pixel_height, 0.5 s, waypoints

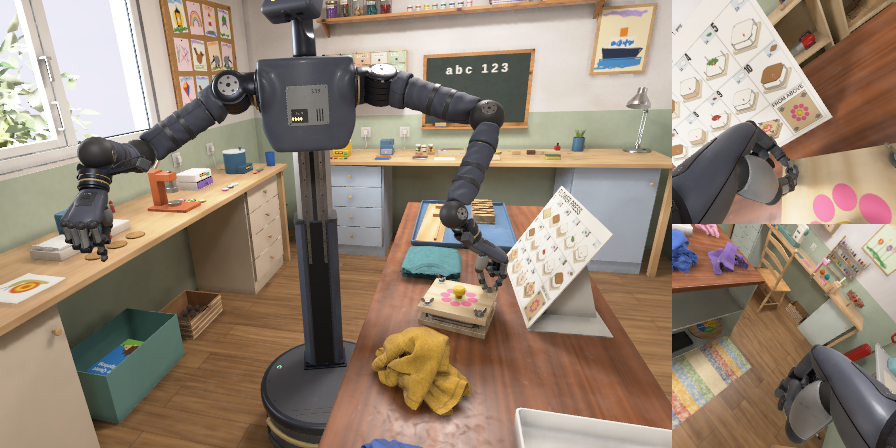R -502 335 804, -1 100 0, 6 0 -100, 0, tips 21 44 80, 17 48 125, 6 43 74, -10 40 66, -22 39 60. L 391 556 1011, 0 100 0, -99 0 11, 4, tips 15 -33 124, 15 -60 126, 6 -44 74, -10 -41 66, -21 -39 60. Base. Camera 629, -2 34 94, 100 5 0

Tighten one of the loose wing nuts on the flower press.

R102254294t500500500i500500500m500500500r500499501l500500500 L490284073499530500496t501491498i502509497m500500497r500500497l501500497 B500500500
